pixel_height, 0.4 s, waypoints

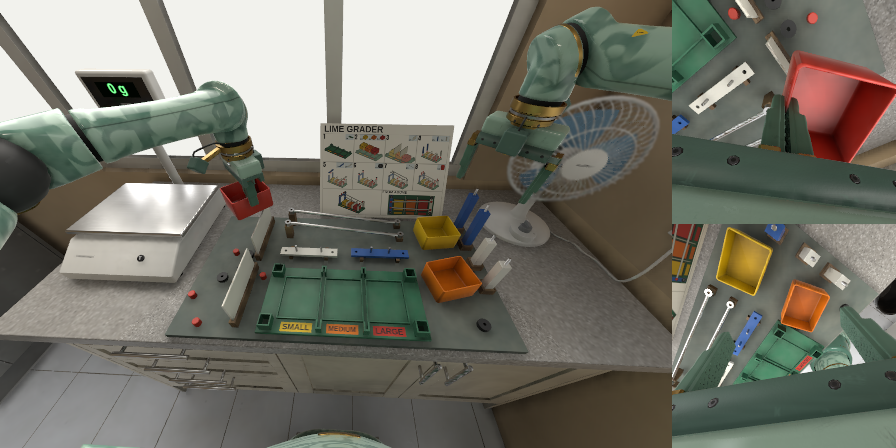R 313 254 380, 0 100 0, 69 0 -72, 110. L -207 343 440, 0 100 0, -64 0 77, 2. Base. Camera 530, 0 70 72, 100 0 0

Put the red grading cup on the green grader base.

R491182277 L290225160500593499498 B500500500
